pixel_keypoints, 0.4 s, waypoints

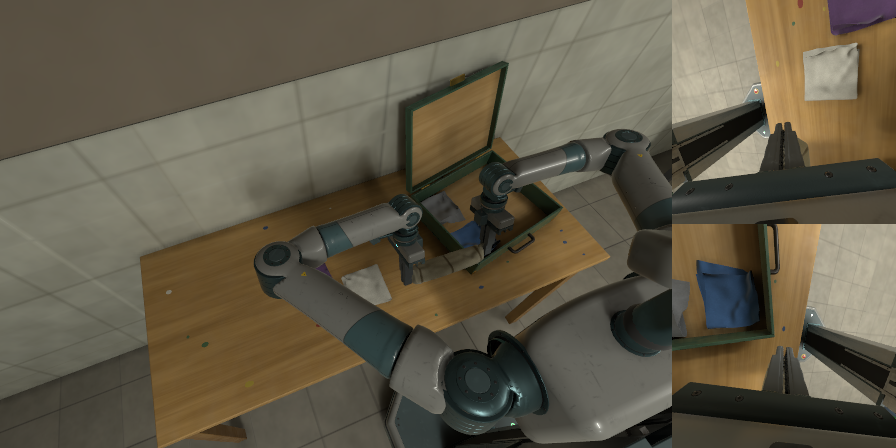R 461 77 1096, 15 75 64, 32 57 -75, 4. L 209 164 1051, 15 75 64, -33 -57 75, 4. Base. Camera 1168, -4 -54 -84

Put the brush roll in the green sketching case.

R652491500644531503651540496 L568538500566576503572587496 B502490499
